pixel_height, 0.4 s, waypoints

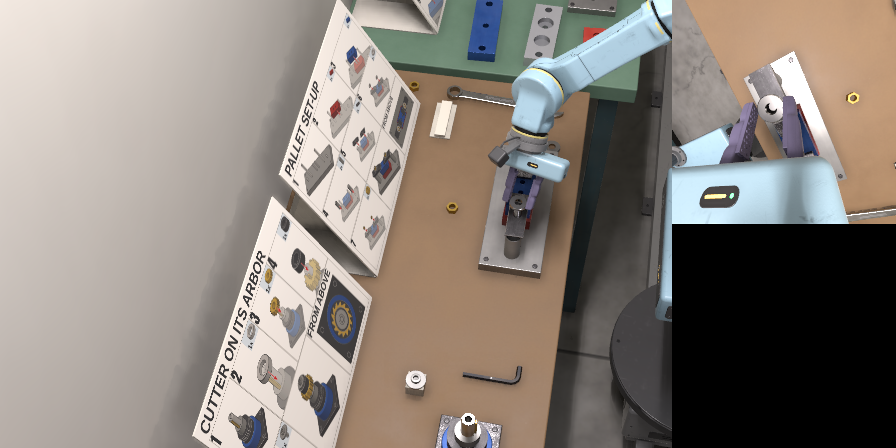R 195 1487 1125, -27 82 -51, -88 0 47, 30. Base. Camera 1617, -6 81 59, 100 7 0

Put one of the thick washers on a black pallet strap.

R510195126499500500470 B500500500
